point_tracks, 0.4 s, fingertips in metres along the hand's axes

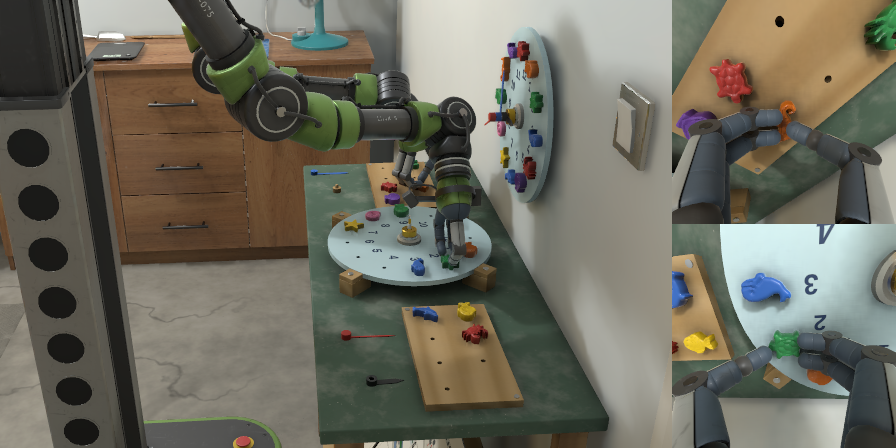R 199 62 1402, 2 92 38, -7 -38 92, 24, tips 0 -20 129, 12 21 131, -12 21 130. L 178 -86 1758, 6 87 48, 75 -36 56, 4, tips 0 11 130, 12 -10 131, -12 -10 131. Base. Camera 728, -1 -90 -44
0: (452.6, 194.1, 1.357)
1: (452.4, 264.6, 1.382)
2: (447.3, 253.8, 1.423)
3 thumb: (0.000, -0.020, 0.129)
4 index: (0.012, 0.021, 0.131)
5 middle: (-0.012, 0.021, 0.130)
10: (416.6, 132.1, 1.699)
11: (420.9, 181.5, 1.764)
12: (413.3, 185.2, 1.751)
13 thumb: (0.000, 0.011, 0.130)
14 index: (0.012, -0.010, 0.131)
15 middle: (-0.012, -0.010, 0.131)
base: (0.000, 0.000, 0.000)

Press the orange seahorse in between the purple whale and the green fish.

0: (459.2, 192.6, 1.306)
1: (459.5, 267.8, 1.324)
2: (452.6, 252.8, 1.379)
3 thumb: (0.000, -0.029, 0.129)
4 index: (0.012, 0.028, 0.131)
5 middle: (-0.012, 0.028, 0.130)
10: (416.7, 132.5, 1.700)
11: (420.4, 182.2, 1.764)
12: (414.0, 185.3, 1.752)
13 thumb: (0.000, 0.005, 0.126)
14 index: (0.012, -0.005, 0.128)
15 middle: (-0.012, -0.006, 0.129)
